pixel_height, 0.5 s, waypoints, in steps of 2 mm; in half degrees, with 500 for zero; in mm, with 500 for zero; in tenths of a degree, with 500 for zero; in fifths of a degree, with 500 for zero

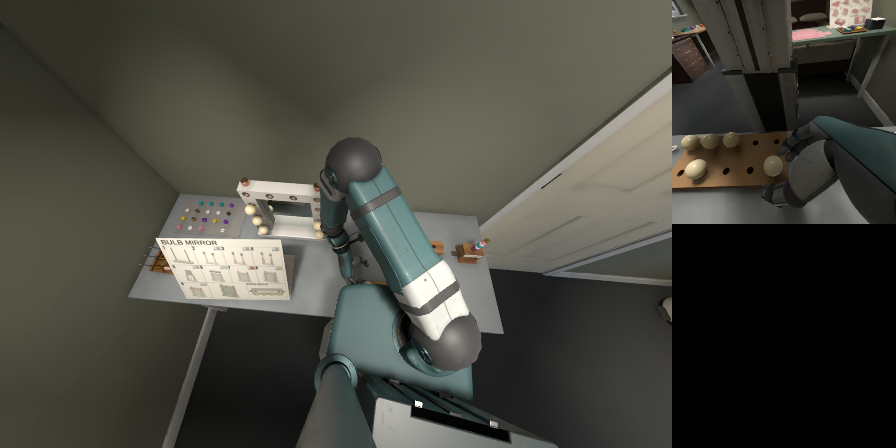R 102 824 231, 70 72 -2, -35 31 -88, 46, tips 16 16 124, 21 77 126, 4 77 126. Base. Head 12 62. Camera 949, 0 88 47, 100 0 0

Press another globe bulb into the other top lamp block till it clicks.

R400302052449544514501t500500500i500501500m500501500 B500500500
